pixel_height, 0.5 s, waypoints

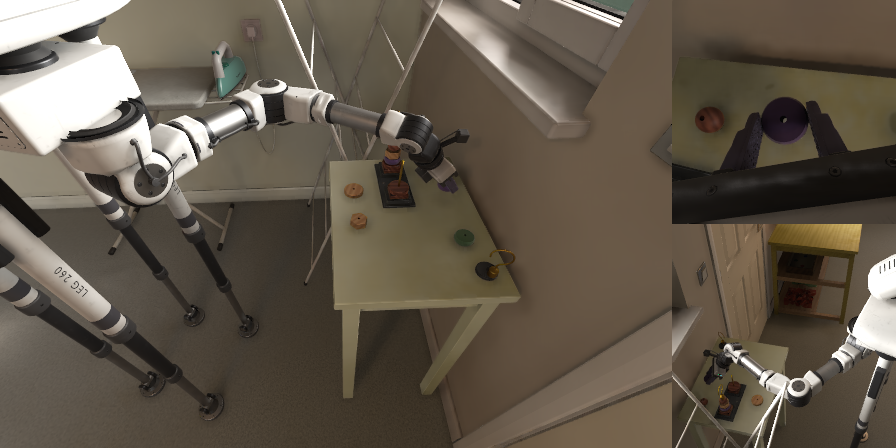R 289 521 644, 57 79 24, 38 0 -92, 47. Base. Camera 580, -1 73 69, 100 2 0

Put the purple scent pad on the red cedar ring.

R430153149500501500496 B500500500
